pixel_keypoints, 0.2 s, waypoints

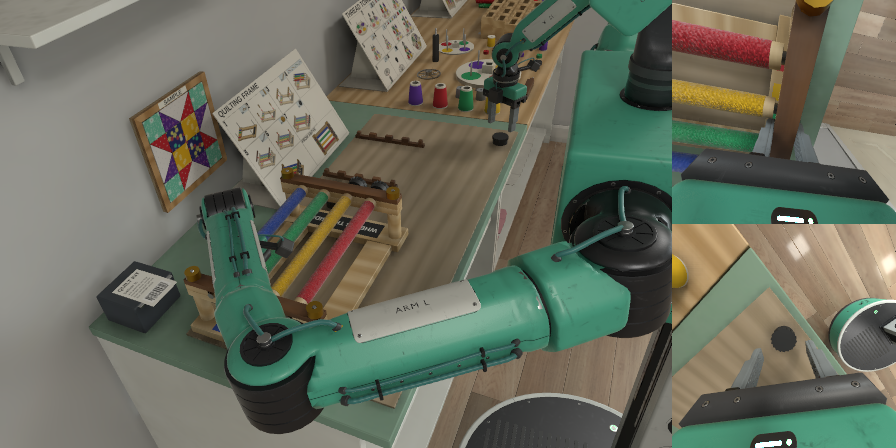R 464 -284 1560, 10 78 62, 57 46 -68, 62. L -156 143 1043, 11 78 61, -44 59 -68, 28. Base. Camera 1677, -10 -78 -61

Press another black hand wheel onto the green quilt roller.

R666298508652349508674364508 L403540500414618509420607491 B500500500
